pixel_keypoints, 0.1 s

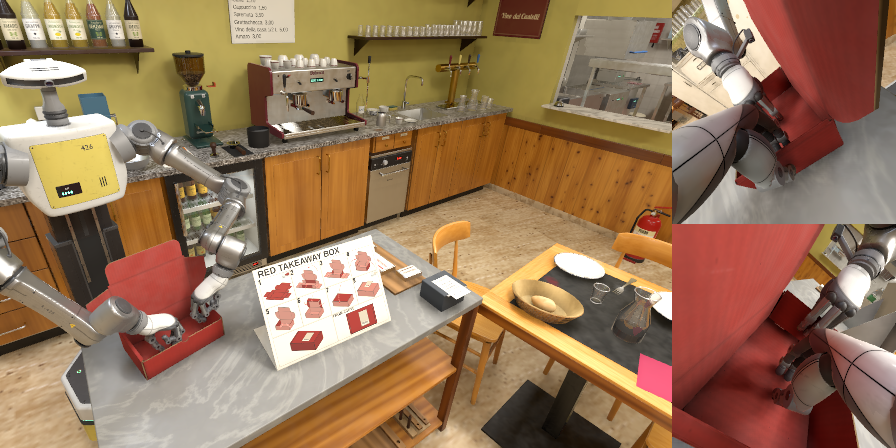R -515 367 1169, -2 87 49, 69 -35 64, 20, tips 16 34 133, 26 70 135, 7 70 135, -11 43 72. L -415 291 1249, -2 87 50, 68 -35 64, 23, tips 16 -34 133, 26 -72 135, 7 -73 135, -11 -44 67. Base. Camera 1723, 3 -87 -49

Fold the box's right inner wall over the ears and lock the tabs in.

R323638504323687503338675507t498491502i499500500m500500500r500500500 L368592506378631504370638509t498499500i500503500m500503500r500500500
